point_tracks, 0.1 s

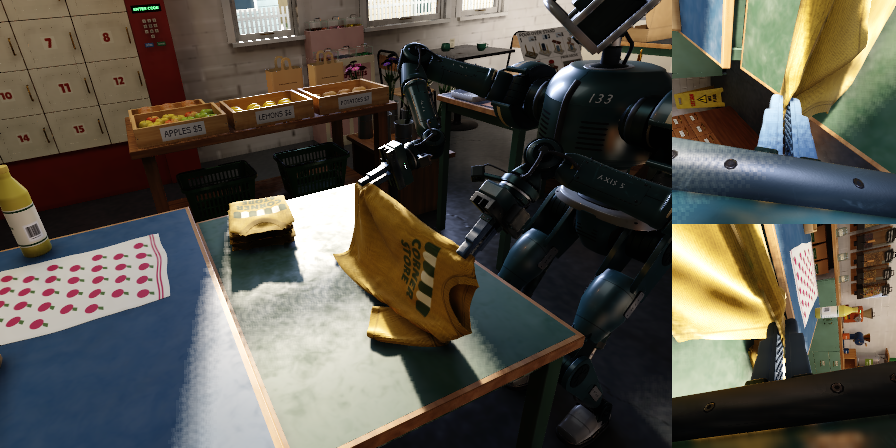R 71 -98 1081, -84 51 -19, -34 -76 -55, 5. L 232 50 778, -62 79 7, 66 47 58, 5. Base. Camera 618, -7 -88 -47
0: (403.3, 159.7, 1.103)
1: (365.3, 187.3, 1.088)
2: (362.2, 179.1, 1.074)
10: (509.3, 198.1, 0.770)
11: (469.2, 254.4, 0.786)
12: (462.4, 248.4, 0.771)
base: (0.000, 0.000, 0.000)

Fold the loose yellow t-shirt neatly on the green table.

0: (408.3, 164.8, 1.116)
1: (371.0, 192.2, 1.101)
2: (368.1, 184.7, 1.088)
10: (513.5, 203.9, 0.783)
11: (474.5, 259.4, 0.799)
12: (469.0, 254.9, 0.787)
